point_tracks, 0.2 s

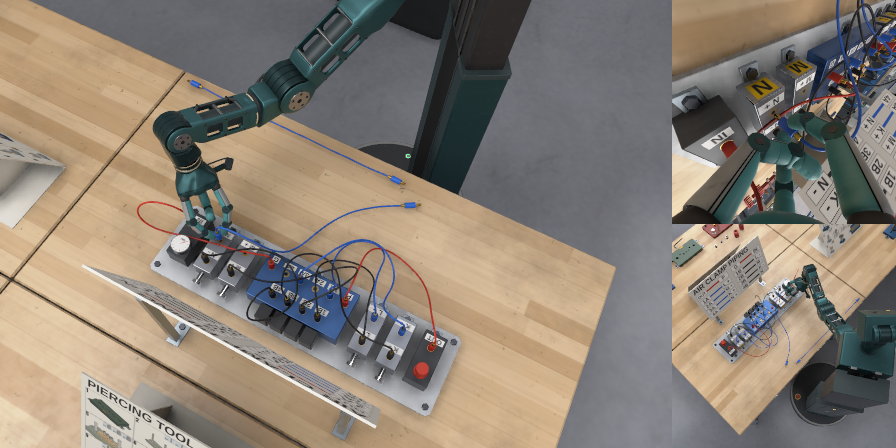R -261 13 1267, 31 90 30, 24 23 -94, 22, tips 0 30 106, 12 7 153, -12 7 153. Base. Camera 1233, 2 -44 -90
0: (194.4, 178.1, 1.231)
1: (214.9, 226.7, 1.287)
2: (215.8, 231.3, 1.248)
3: (0.000, 0.030, 0.106)
4: (0.012, 0.007, 0.153)
5: (-0.012, 0.007, 0.153)
base: (0.000, 0.000, 0.000)

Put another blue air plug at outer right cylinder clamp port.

0: (195.2, 179.5, 1.236)
1: (215.7, 228.7, 1.285)
2: (216.3, 231.6, 1.260)
3: (0.000, 0.029, 0.106)
4: (-0.003, -0.001, 0.144)
5: (0.003, -0.002, 0.144)
